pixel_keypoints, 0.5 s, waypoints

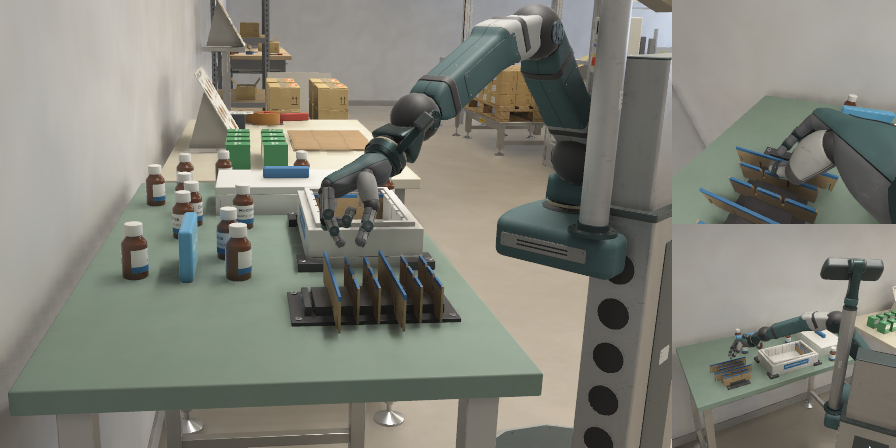R 20 19 1069, 5 90 -43, -100 1 -10, 4, tips 15 33 124, 15 61 126, 7 43 74. Base. Camera 393, 2 -97 -26

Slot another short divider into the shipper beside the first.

R510447504522560506509561506t500503500i500496500m500500500
